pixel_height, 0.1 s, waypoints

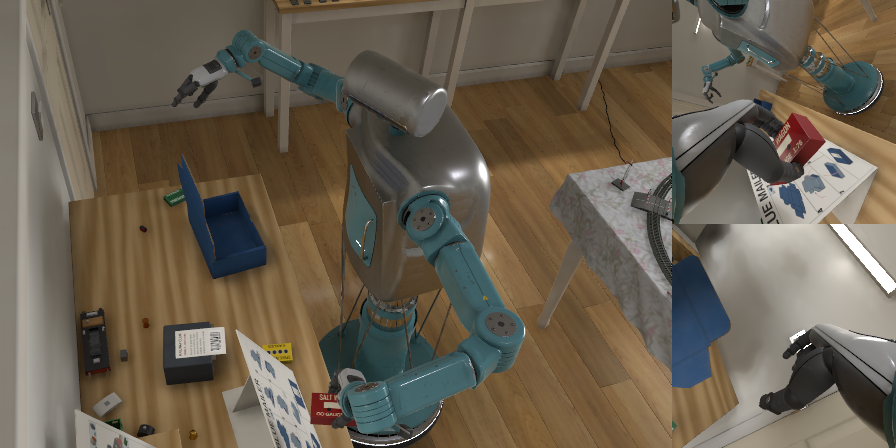R -317 1119 1523, -55 82 -17, -53 -50 -68, 45, tips 15 6 124, 15 88 126, 6 43 74. L 86 1212 696, -31 95 0, -2 0 -100, 47, tips 15 -16 124, 21 -78 125, 4 -78 125. Base. Camera 1453, 5 71 70, 100 -7 0

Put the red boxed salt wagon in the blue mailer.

R186102333500500500499t500500500i500500499m500500499 L336408241501498500486t501482497i500512498m500507499 B479451500
